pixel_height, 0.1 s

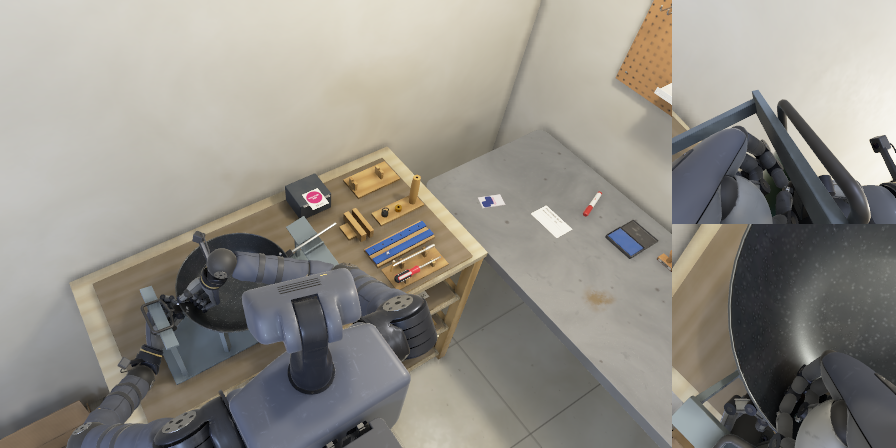R -386 1300 753, -79 49 -36, 30 83 47, 0, tips 17 37 105, 20 51 106, 7 44 69, -10 40 62, -21 40 56. L -389 1302 757, 80 -35 49, 55 13 -82, 0, tips 16 -36 107, 19 -54 108, 7 -43 69, -10 -41 61, -22 -40 55. Base. Camera 1478, 1 78 62, 100 -2 0

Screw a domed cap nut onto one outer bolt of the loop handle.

R180303178465520483500t500502500i500499501m500500497r500500497l500500499 L180302177500500500500t501498499i501502499m500500500r500500500l500501500 B500500500
